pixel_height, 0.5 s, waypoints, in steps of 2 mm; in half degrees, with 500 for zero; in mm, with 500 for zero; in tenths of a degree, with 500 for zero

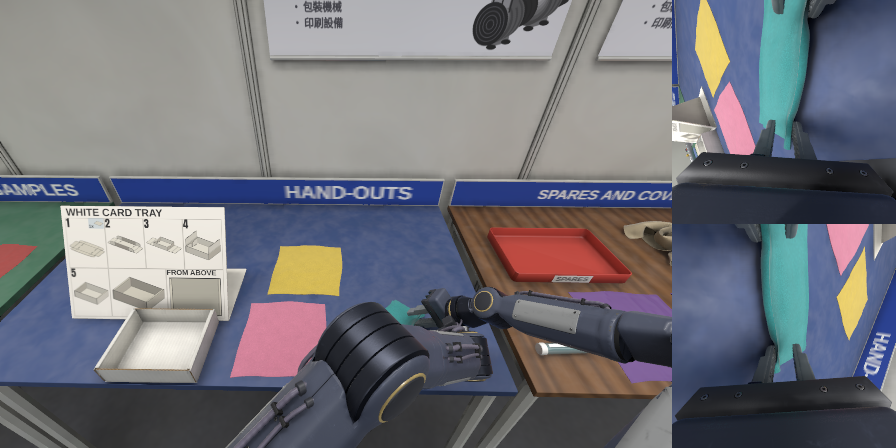R 206 681 496, -51 74 44, -56 -67 48, 24. L 115 681 390, -52 74 42, 57 67 -48, 24. Base. Camera 1511, 0 61 80, 100 0 0

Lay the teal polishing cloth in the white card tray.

R421318418 L391357418500500500500 B500500500
